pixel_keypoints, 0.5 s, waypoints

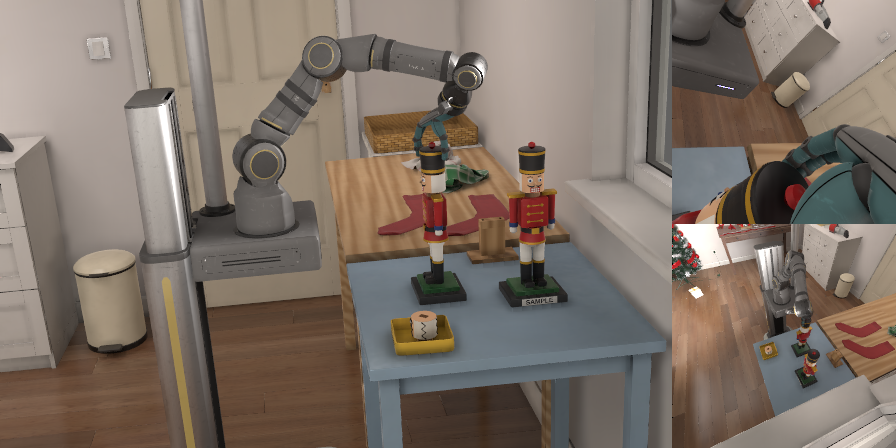R 215 -158 1922, 7 95 32, -66 -19 72, 61, tips 12 2 105, 17 76 105, 4 76 105. Base. Camera 822, -8 -94 -32

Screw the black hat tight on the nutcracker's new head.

R592314500604396505585391495t501517499i500488500m500492499 B500500500
